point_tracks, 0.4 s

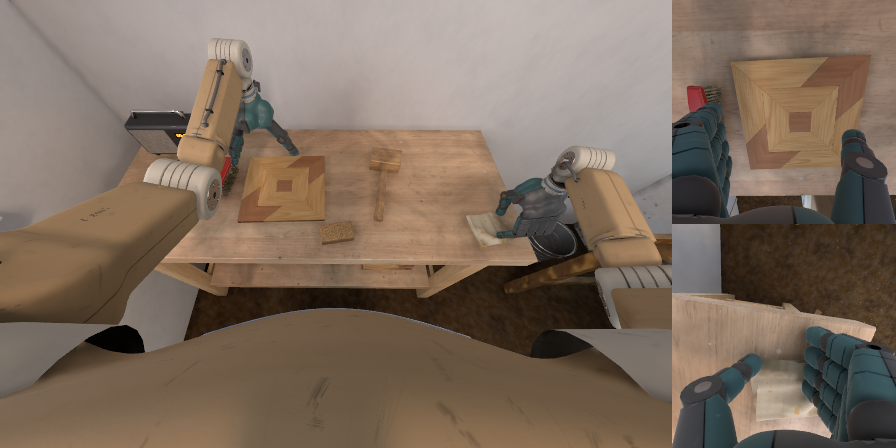R 585 -9 757, 1 51 86, 13 85 -50, 58, tips 0 -45 180, 43 40 184, 14 40 184, -14 40 184, -43 40 184. L -237 -247 741, 0 48 88, 100 1 0, 156, tips 0 97 180, 43 -93 183, 14 -93 183, -14 -93 183, -43 -93 183. Camera 1571, 0 -48 -88
0: (535.3, 199.0, 0.653)
1: (502.4, 210.6, 0.776)
2: (514.4, 230.3, 0.737)
3: (0.000, -0.045, 0.180)
4: (0.043, 0.040, 0.184)
5: (0.014, 0.040, 0.184)
6: (-0.014, 0.040, 0.184)
7: (-0.043, 0.040, 0.184)
10: (251.5, 115.7, 0.636)
11: (290.0, 148.4, 0.741)
12: (236.7, 148.1, 0.742)
13: (0.000, 0.097, 0.180)
14: (0.043, -0.093, 0.183)
15: (0.014, -0.093, 0.183)
16: (-0.014, -0.093, 0.183)
17: (-0.043, -0.093, 0.183)

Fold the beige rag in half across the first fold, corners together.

0: (540.4, 194.8, 0.636)
1: (507.2, 209.6, 0.755)
2: (517.1, 225.3, 0.724)
3: (0.000, -0.034, 0.178)
4: (0.043, 0.035, 0.183)
5: (0.014, 0.035, 0.183)
6: (-0.014, 0.035, 0.183)
7: (-0.043, 0.035, 0.183)
10: (251.6, 115.6, 0.636)
11: (290.1, 148.4, 0.741)
12: (236.9, 148.0, 0.742)
